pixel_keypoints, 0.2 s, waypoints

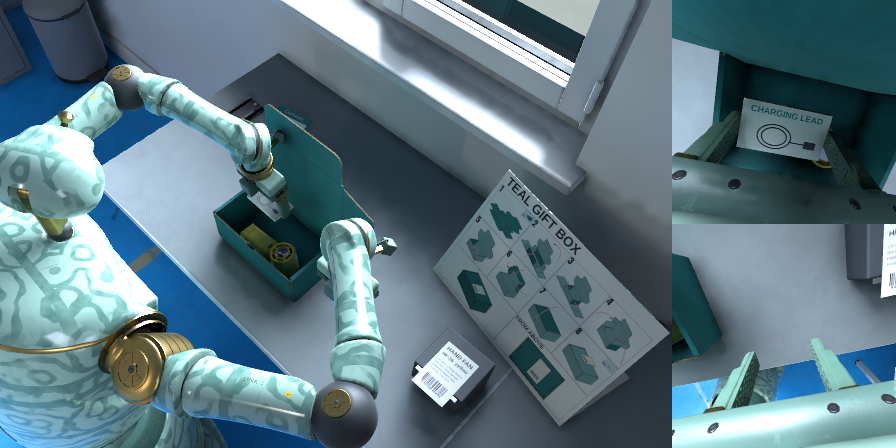R 21 152 1208, 1 58 81, 71 57 -41, 60. L -147 -55 1408, 10 48 87, 70 59 -40, 93. Base. Camera 1261, 0 -57 -82

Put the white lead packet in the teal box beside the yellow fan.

R511569500 L434435497460496499430459495 B500500501
